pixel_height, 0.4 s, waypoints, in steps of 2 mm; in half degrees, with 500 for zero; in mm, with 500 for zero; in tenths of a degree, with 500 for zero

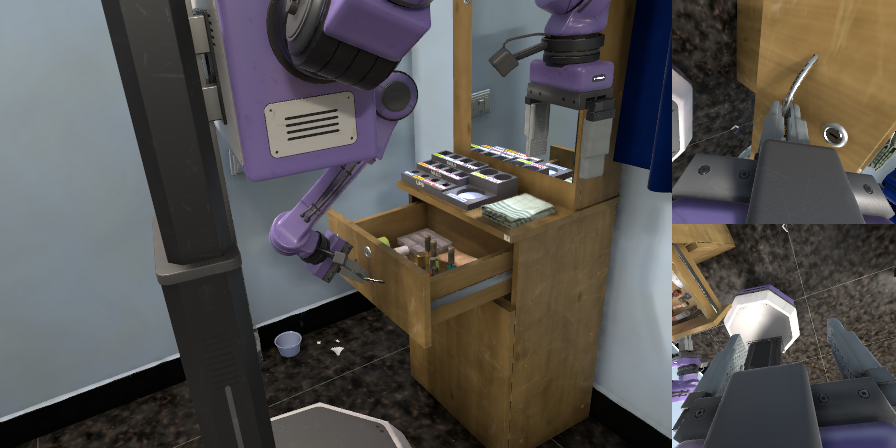R 276 240 677, 0 100 0, 33 0 -95, 94. L -6 602 1041, 63 70 33, 62 -71 33, 7. Base. Camera 1159, -4 41 91, 100 9 0

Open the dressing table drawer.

R561156460 L349277278499500501521
